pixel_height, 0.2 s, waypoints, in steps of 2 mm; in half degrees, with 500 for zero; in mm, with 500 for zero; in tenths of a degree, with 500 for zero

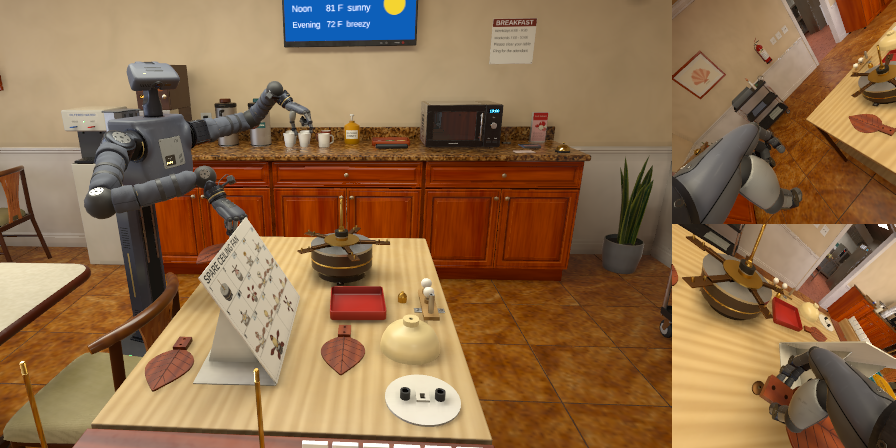R -325 520 1415, 0 100 -2, 87 -1 -49, 28, tips 15 23 124, 24 66 125, 5 66 125, -10 42 56, -22 42 51. L -145 260 2041, 16 98 -6, -92 17 35, 37, tips 15 -11 124, 15 -82 125, 7 -43 74, -10 -40 66, -22 -39 60. Base. Camera 1437, 0 32 95, 100 1 0

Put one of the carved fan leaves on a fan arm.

R253233458500514501485t503531489i498485495m500483493r500500500l501499501 L302131588500500500501t500500500i500500500m500500500r500500500l500500500 B500500500
